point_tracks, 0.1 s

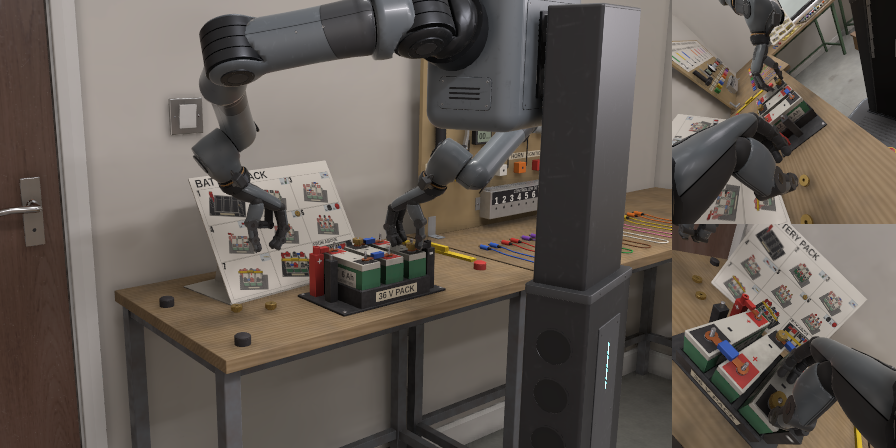R 157 38 1736, 2 98 22, -75 -13 64, 43, tips 12 14 124, 26 72 125, 6 73 124, -15 73 121. L -142 40 1580, 0 98 22, -80 13 -58, 25, tips 16 -26 124, 25 -68 124, 6 -67 124, -13 -40 67. Base. Camera 538, 0 -98 -22
0: (404.2, 187.7, 1.710)
1: (415.6, 241.9, 1.716)
2: (393.1, 238.0, 1.756)
3: (0.012, 0.014, 0.124)
4: (0.026, 0.072, 0.125)
5: (0.006, 0.073, 0.124)
6: (-0.015, 0.073, 0.121)
10: (264.6, 185.2, 1.554)
11: (256.4, 244.2, 1.567)
12: (275.2, 241.0, 1.593)
13: (0.016, -0.026, 0.124)
14: (0.025, -0.068, 0.124)
15: (0.006, -0.067, 0.124)
16: (-0.013, -0.040, 0.067)
base: (0.000, 0.000, 0.000)

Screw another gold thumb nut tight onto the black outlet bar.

0: (407.6, 188.0, 1.701)
1: (417.6, 242.0, 1.712)
2: (396.8, 239.0, 1.742)
3: (0.018, 0.024, 0.124)
4: (0.026, 0.073, 0.124)
6: (-0.015, 0.074, 0.121)
10: (264.4, 184.9, 1.554)
11: (256.2, 244.0, 1.567)
12: (275.0, 240.7, 1.593)
13: (0.017, -0.025, 0.123)
14: (0.026, -0.068, 0.124)
base: (0.000, 0.000, 0.002)
